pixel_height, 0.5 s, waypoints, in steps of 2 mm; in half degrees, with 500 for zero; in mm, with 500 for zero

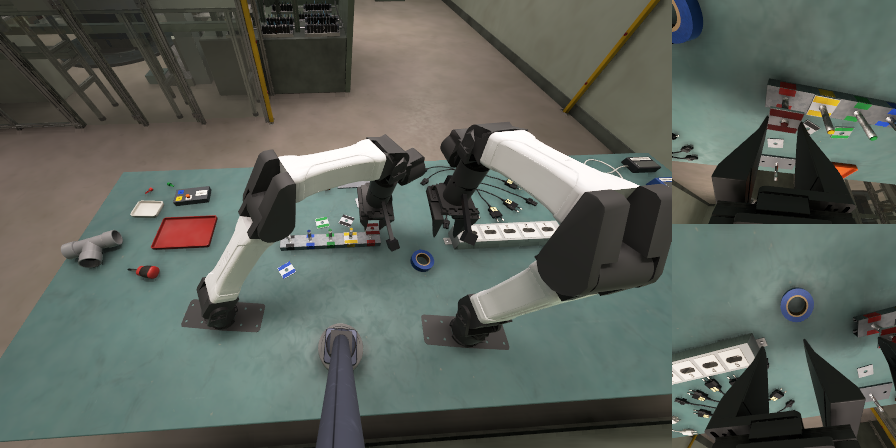R 278 513 336, -1 100 0, -100 -1 2, 49. L 104 559 387, -3 97 24, -100 -2 -5, 39. Camera 1435, 0 81 58, 100 0 0

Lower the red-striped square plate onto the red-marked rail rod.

R444232462500500500499 L370234417500500499490
